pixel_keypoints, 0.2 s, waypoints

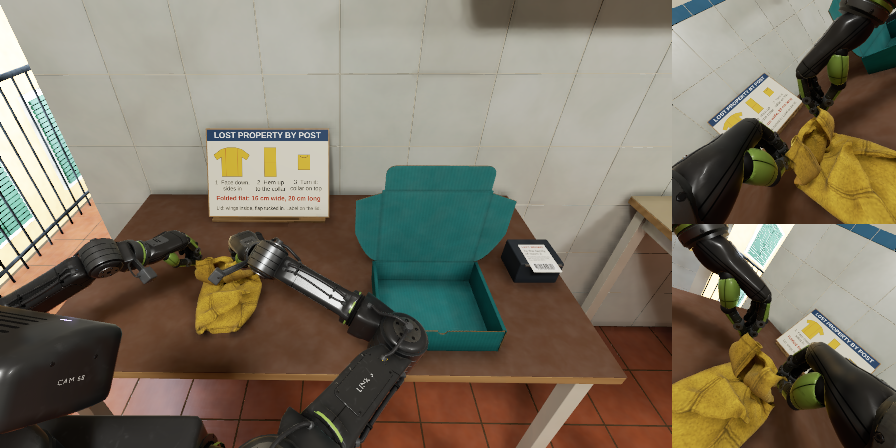R -239 98 931, -21 53 82, -49 -78 39, 0, tips 16 50 120, 23 59 126, 5 52 124, -13 51 122, -27 52 110. L -361 98 932, 22 54 81, -51 77 -38, 0, tips 14 -50 120, 20 -58 125, 4 -53 123, -13 -52 122, -28 -53 109. Base. Camera 1572, -1 -80 -60

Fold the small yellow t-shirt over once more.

R406534487407570492403561491t505530479i496474488m500491495r500501500l500500500 L326533488354570492359561491t507470480i500524489m501508496r500500500l500500500 B500500500
